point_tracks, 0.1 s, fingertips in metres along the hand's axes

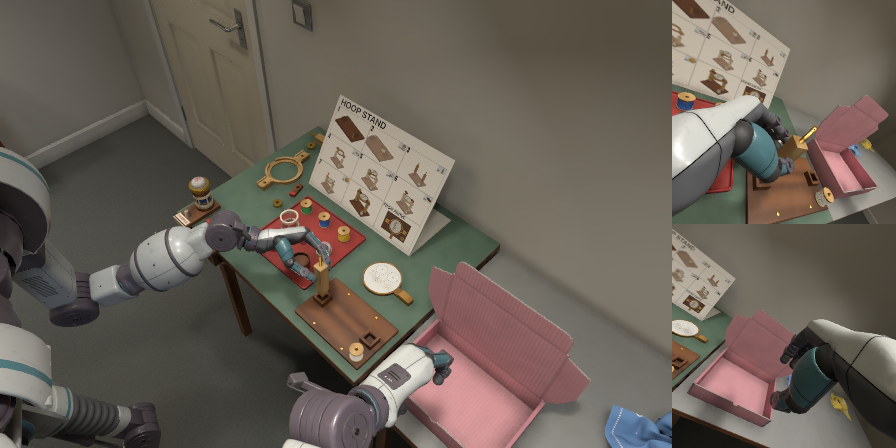R 134 277 872, 33 50 80, 69 -71 16, 56, tips 21 20 153, 30 96 155, 6 96 154. L -45 115 1284, 64 76 -13, -72 53 -46, 20, tips 21 -37 153, 33 -77 155, 9 -77 154. Base. Camera 1164, -3 -66 -75
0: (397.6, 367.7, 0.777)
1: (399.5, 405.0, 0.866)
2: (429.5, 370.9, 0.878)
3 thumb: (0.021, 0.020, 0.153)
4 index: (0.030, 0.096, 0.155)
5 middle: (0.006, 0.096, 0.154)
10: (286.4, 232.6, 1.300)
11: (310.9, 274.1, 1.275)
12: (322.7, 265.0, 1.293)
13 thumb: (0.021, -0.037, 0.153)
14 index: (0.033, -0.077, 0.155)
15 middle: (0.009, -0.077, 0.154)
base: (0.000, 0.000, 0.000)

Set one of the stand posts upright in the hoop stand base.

0: (397.7, 367.6, 0.777)
1: (399.6, 404.9, 0.866)
2: (429.5, 370.9, 0.878)
3 thumb: (0.022, 0.020, 0.153)
10: (286.0, 234.4, 1.306)
11: (313.0, 273.6, 1.283)
12: (320.4, 267.8, 1.295)
13 thumb: (0.026, -0.068, 0.142)
14 index: (0.031, -0.061, 0.149)
15 middle: (0.008, -0.064, 0.148)
